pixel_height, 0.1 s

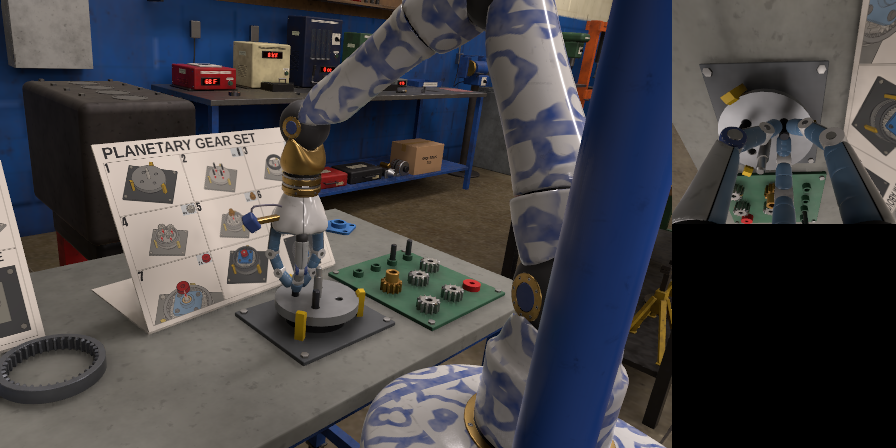R -37 379 795, -1 100 1, -20 -1 98, 9, tips 0 -12 147, 10 6 147, -12 7 147. Base. Camera 444, 2 33 94, 100 -7 0

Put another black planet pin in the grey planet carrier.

R295276070500500500503t500498499i500500500m499501499
